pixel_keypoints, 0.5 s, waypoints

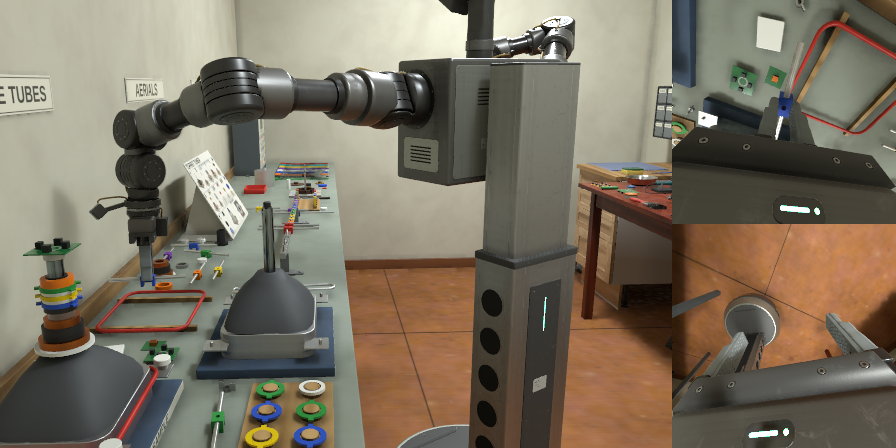R 450 -252 1926, 2 97 23, 77 -16 61, 110. L -382 100 1211, 1 98 18, -19 -17 97, 17. Base. Camera 516, -2 -97 -23

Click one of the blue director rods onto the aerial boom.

R639326500625385500650380500 L333458648336531640338534657 B500500500
